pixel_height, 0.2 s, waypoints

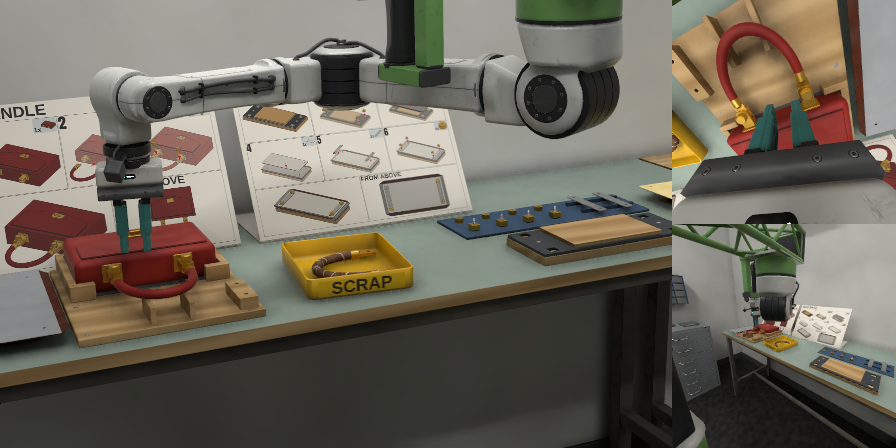R -319 478 1559, 0 100 0, -99 0 -16, 22. Base. Camera 563, -1 28 96, 100 4 0

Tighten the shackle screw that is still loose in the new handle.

R148240084500445499500 B500500500
